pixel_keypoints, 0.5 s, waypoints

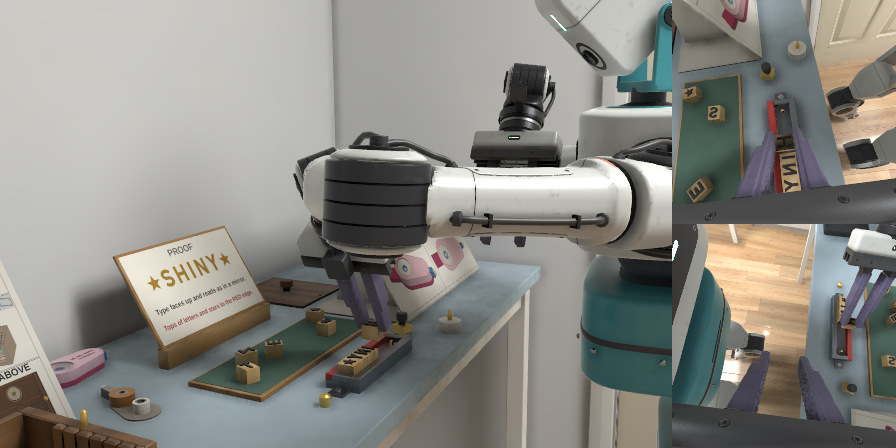R 249 18 1053, -21 94 -28, -88 -6 47, 40. L 54 138 1025, 26 76 59, 88 7 -47, 25. Base. Camera 391, -3 -98 -18

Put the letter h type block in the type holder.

R676408500 L516561501542652507530649496 B500500500
